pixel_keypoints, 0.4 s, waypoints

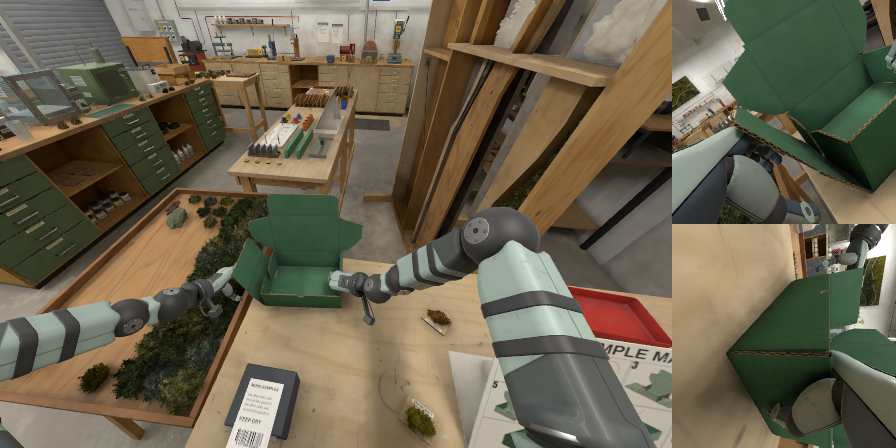R 15 195 725, 5 25 97, -98 -19 10, 4, tips 8 31 103, 17 46 103, 4 49 104, -10 52 102. L -277 186 674, 36 52 77, -16 85 -50, 60, tips 13 -3 104, 18 -76 105, 3 -76 105, -10 -76 102. Base. Head 0 43. Camera 664, 0 -73 -68

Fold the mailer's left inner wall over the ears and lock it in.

R502593512506591510502591509t507523489i500491496m500494497r500496499 L386558516403599526420571496t500500500i499500501m500500500r500500500 B500500500
